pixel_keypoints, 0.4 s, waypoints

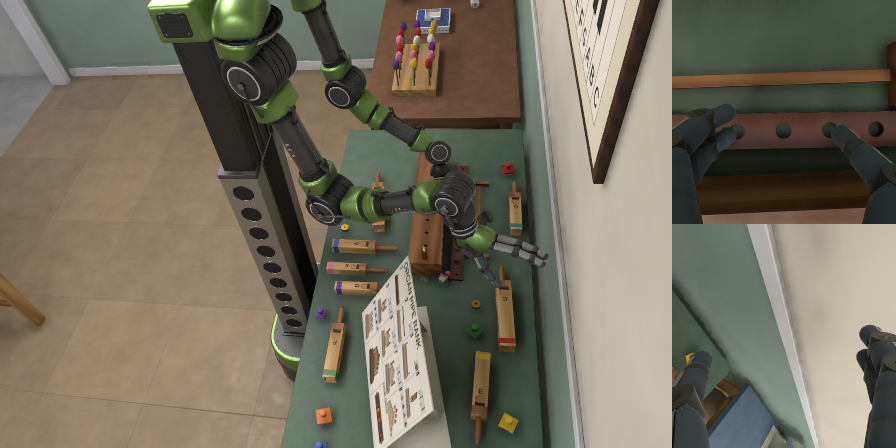R 394 102 1245, 80 59 7, 38 -42 -82, 126, tips 0 -75 146, 12 74 147, -12 74 147. L 403 -24 1841, 50 62 61, -28 78 -57, 86, tips 0 52 145, 12 -50 146, -12 -51 146. Base. Camera 1481, -14 -64 -76

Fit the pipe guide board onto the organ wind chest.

R635520500i500500500m500500500 L609456507620514506625473509t500500500i500500500m500500500 B500500500
